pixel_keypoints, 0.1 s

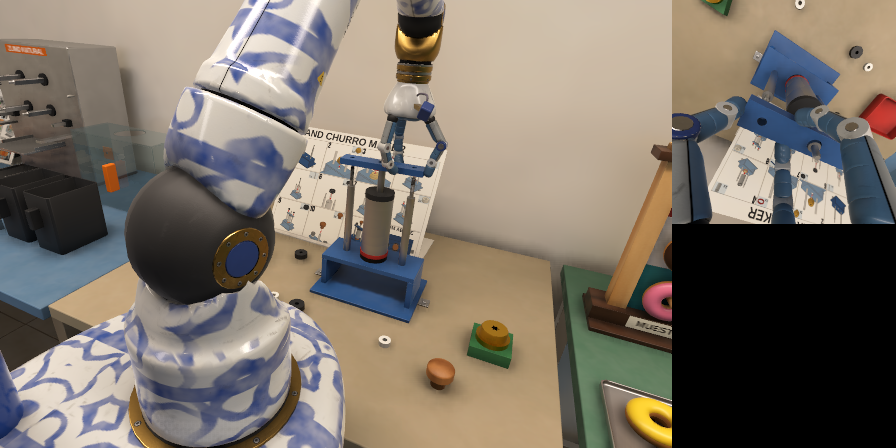R 124 -110 750, -5 90 43, -91 -22 35, 48, tips 0 -49 146, 20 10 146, -22 11 146. Base. Camera 511, 5 -90 -44

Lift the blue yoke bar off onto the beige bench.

R575285482580392486552385479t500513498i479494490m522493490 B500500500
